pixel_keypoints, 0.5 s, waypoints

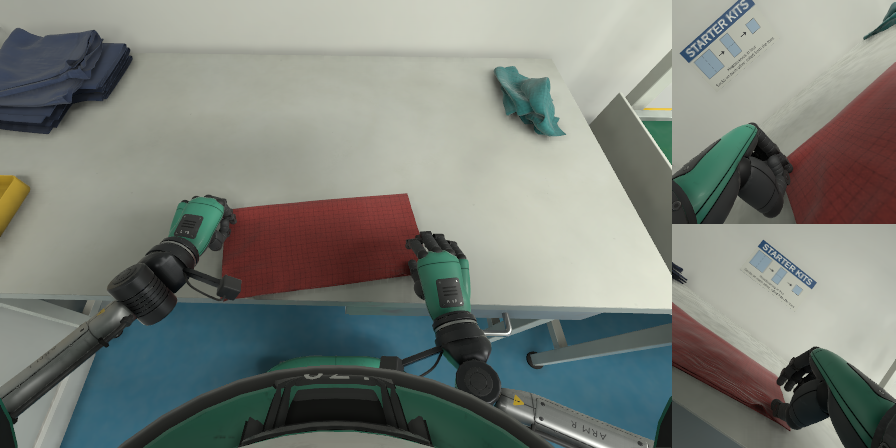R 138 56 540, -8 -24 97, -6 -97 -24, 19, tips 15 30 124, 21 65 125, 4 64 126, -13 65 122, -27 67 109. L -203 -5 585, 8 3 100, -14 99 -2, 0, tips 21 -44 80, 17 -48 125, 6 -43 74, -10 -40 66, -23 -39 60. Base. Head 0 54. Camera 1302, 0 -50 -87

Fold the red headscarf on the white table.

R606590506579566507579527503t501489501i500500500m500501500r500500500l500500500 L368489510t499500500i500500500m500501500r500500500l500500500 B499500500 E500497
